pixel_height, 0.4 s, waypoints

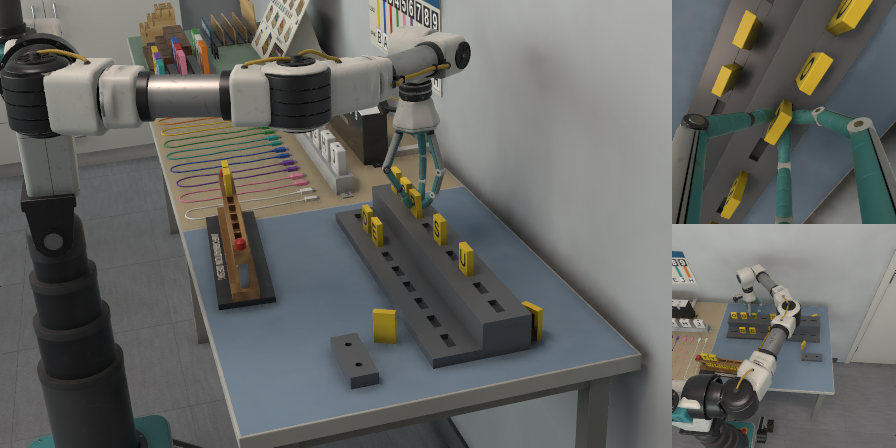R 112 723 1657, 0 100 -1, 97 0 26, 15, tips 0 -18 199, 10 6 200, -9 6 199. Base. Camera 813, -3 42 91, 100 6 0

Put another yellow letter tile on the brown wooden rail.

R416190111500500501485t500507498i491494497m509495497 B499500500
